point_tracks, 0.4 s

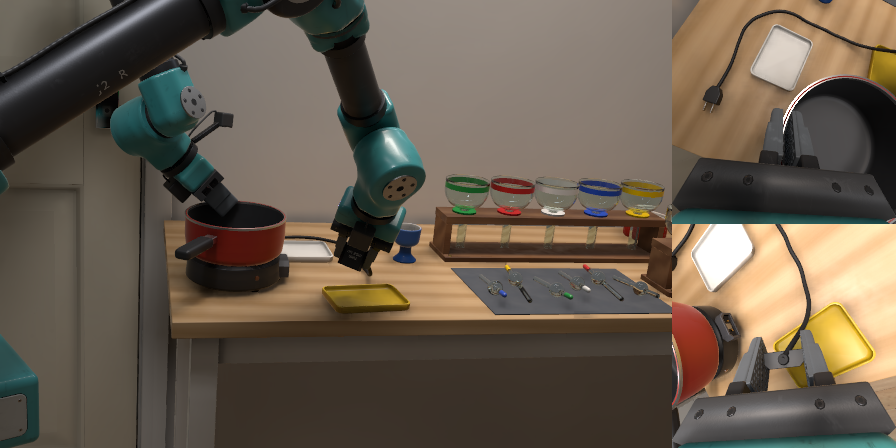R 31 40 1364, -23 63 74, 93 38 -3, 37. L -186 -36 1459, 58 62 53, 46 29 -84, 7. Camera 500, 8 -96 -28
0: (375.8, 198.6, 1.275)
1: (337.9, 242.0, 1.365)
2: (372.1, 256.0, 1.363)
10: (173.4, 153.3, 1.395)
11: (225.2, 203.7, 1.448)
12: (219.5, 199.3, 1.470)

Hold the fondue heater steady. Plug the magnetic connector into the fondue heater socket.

0: (361.5, 183.4, 1.315)
1: (325.6, 237.2, 1.388)
2: (348.7, 253.7, 1.372)
10: (173.4, 153.2, 1.396)
11: (224.4, 203.1, 1.451)
12: (220.1, 199.9, 1.467)
